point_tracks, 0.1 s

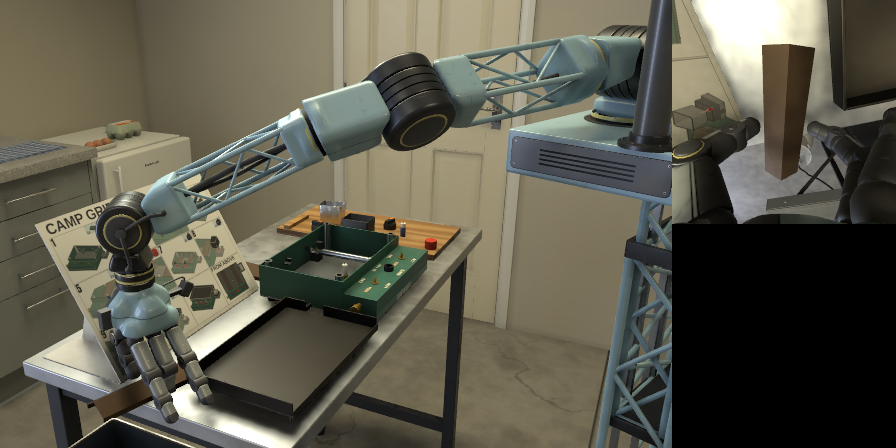R -313 260 1056, 0 94 33, 72 23 -66, 61, tips 0 -43 168, 30 125 157, 0 41 171, -30 121 160. Base. Camera 611, -1 -94 -33
0: (138.7, 314.9, 1.016)
1: (133.8, 370.3, 1.083)
2: (159.6, 389.5, 1.029)
3: (0.000, -0.043, 0.168)
4: (0.030, 0.125, 0.157)
5: (0.000, 0.041, 0.171)
6: (-0.030, 0.121, 0.160)
base: (0.000, 0.000, 0.000)

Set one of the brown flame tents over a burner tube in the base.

0: (139.1, 317.7, 1.018)
1: (135.7, 374.0, 1.081)
2: (158.1, 390.9, 1.035)
3: (0.000, -0.037, 0.159)
5: (0.000, 0.035, 0.161)
6: (-0.030, 0.124, 0.158)
